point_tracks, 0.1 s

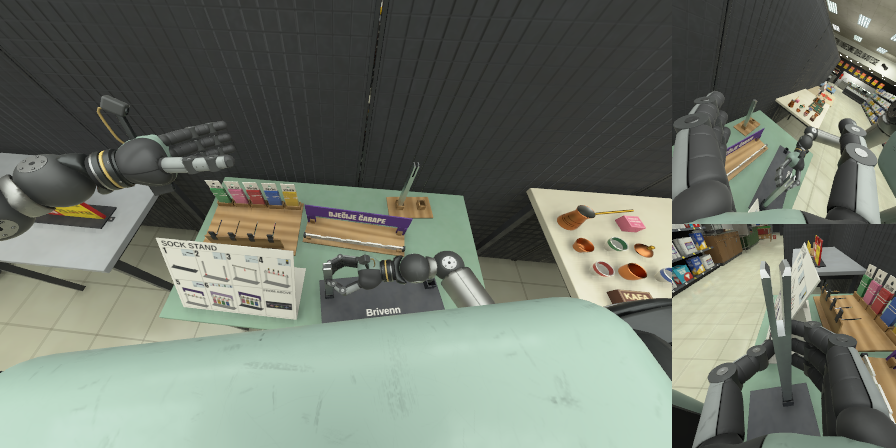R -16 149 648, -95 14 26, 1 -87 49, 11, tips 0 -17 144, 23 12 146, 0 12 146, -23 12 146. L -199 -133 393, 92 -30 26, 39 53 -75, 126, tips 0 76 145, 23 -74 147, 0 -74 147, -23 -74 147. Base. Head -6 59. Camera 867, 0 -51 -86
0: (370.9, 271.0, 0.617)
1: (329.5, 279.9, 0.641)
2: (329.7, 269.2, 0.656)
3: (0.000, -0.017, 0.144)
4: (0.023, 0.012, 0.146)
5: (0.000, 0.012, 0.146)
6: (-0.023, 0.012, 0.146)
10: (144.0, 163.0, 0.362)
11: (222.1, 160.7, 0.338)
12: (221.7, 137.3, 0.448)
13: (0.000, 0.076, 0.145)
14: (0.023, -0.074, 0.147)
15: (0.000, -0.074, 0.147)
16: (-0.023, -0.074, 0.147)
base: (0.000, 0.000, 0.000)
head: (-0.104, 1.030)

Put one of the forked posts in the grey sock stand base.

0: (370.5, 272.5, 0.628)
1: (329.8, 279.2, 0.654)
2: (329.9, 272.4, 0.664)
3: (0.000, 0.015, 0.126)
4: (0.023, -0.007, 0.137)
5: (0.000, -0.007, 0.137)
6: (-0.023, -0.007, 0.137)
10: (144.0, 162.9, 0.362)
11: (222.3, 160.8, 0.338)
12: (221.8, 137.2, 0.448)
